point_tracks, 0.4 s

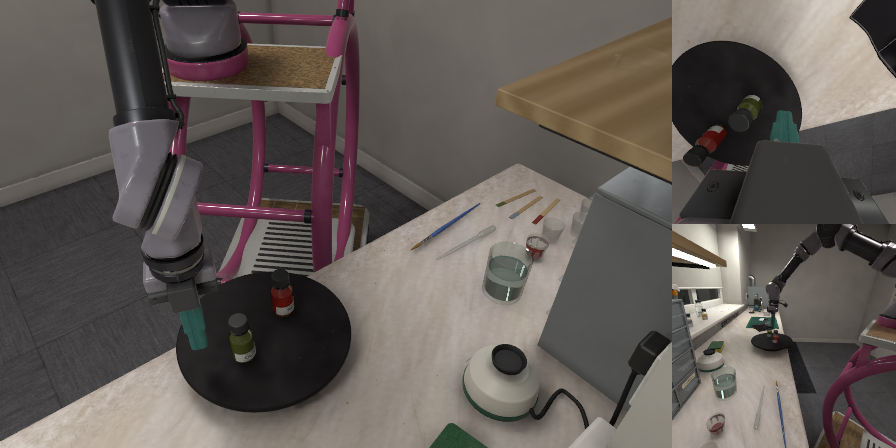R -186 155 699, 1 78 62, -96 18 -22, 0. Camera 656, 0 -78 -63
0: (180.0, 274.0, 0.624)
1: (204.7, 336.3, 0.701)
2: (189.6, 339.7, 0.697)

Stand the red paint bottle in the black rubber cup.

0: (198.2, 209.6, 0.637)
1: (239.6, 284.4, 0.699)
2: (195.1, 297.5, 0.681)
